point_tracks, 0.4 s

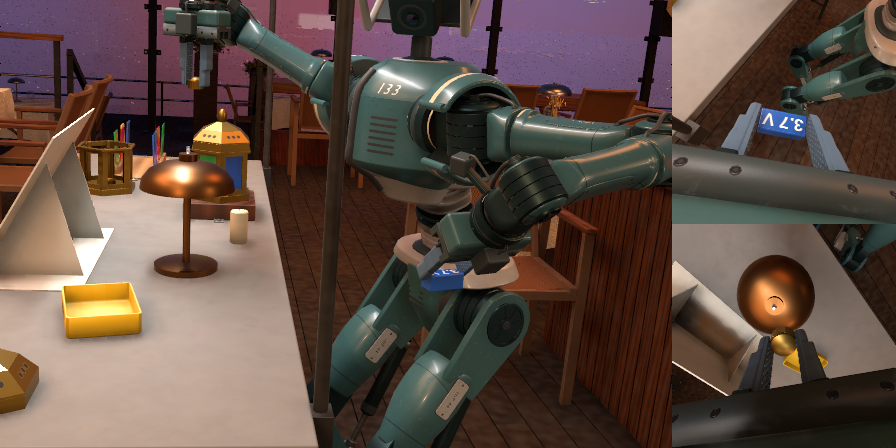R -251 -259 1481, -7 97 25, 92 16 -37, 26. L 144 58 1095, -36 46 81, 90 -6 44, 51. Base. Camera 485, 6 -97 -24
0: (196.5, 8.8, 1.451)
1: (184.0, 76.8, 1.489)
2: (205.8, 79.1, 1.472)
10: (490.9, 225.3, 0.998)
11: (466.1, 264.7, 1.110)
12: (421.2, 269.2, 1.079)
base: (0.000, 0.000, 0.000)

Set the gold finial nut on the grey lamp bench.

0: (225.2, -1.2, 1.380)
1: (217.7, 71.0, 1.414)
2: (227.3, 72.2, 1.405)
10: (491.0, 225.3, 0.998)
11: (463.0, 264.9, 1.108)
12: (424.5, 268.8, 1.081)
